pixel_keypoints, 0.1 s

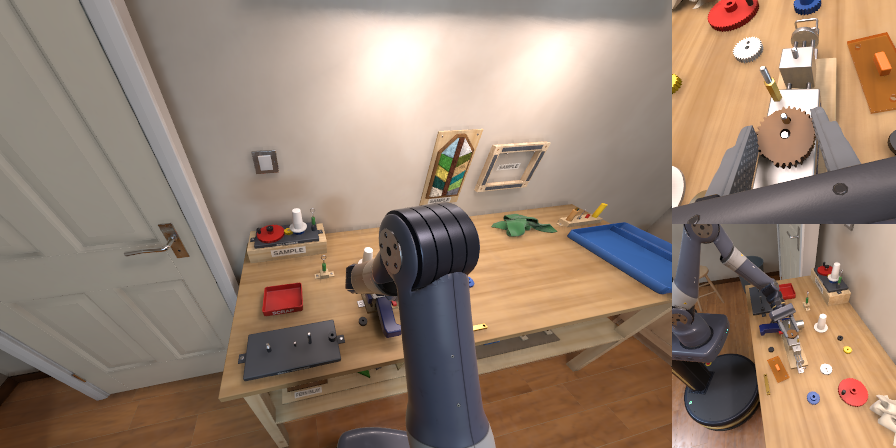R 217 199 744, 70 24 67, 49 52 -70, 48. Base. Camera 1501, 0 -81 -59

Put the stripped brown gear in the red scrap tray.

R544579487559574484571593493 B500500500
